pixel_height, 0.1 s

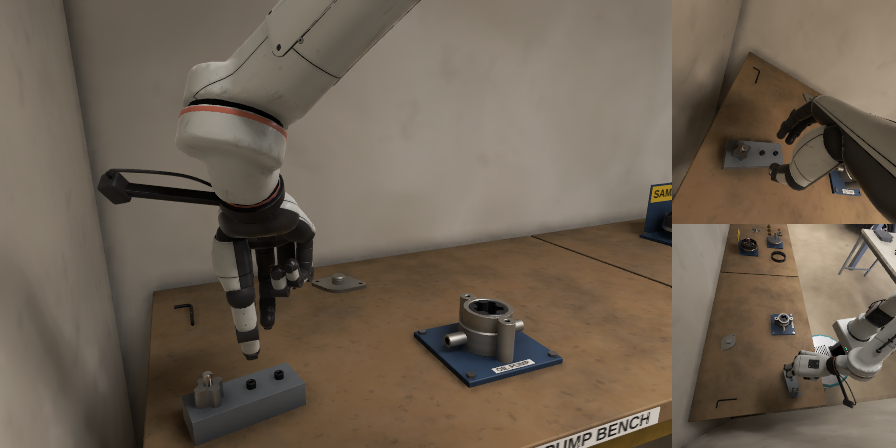R -110 272 522, 0 100 0, -5 0 100, 50, tips 21 31 176, 33 102 178, 9 102 178, -14 57 94, -30 55 85. Base. Camera 399, -1 26 97, 100 3 0

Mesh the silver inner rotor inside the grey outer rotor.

R230331128500494501499t500500500i500500500m500499500r500500500l500500501 B500500500
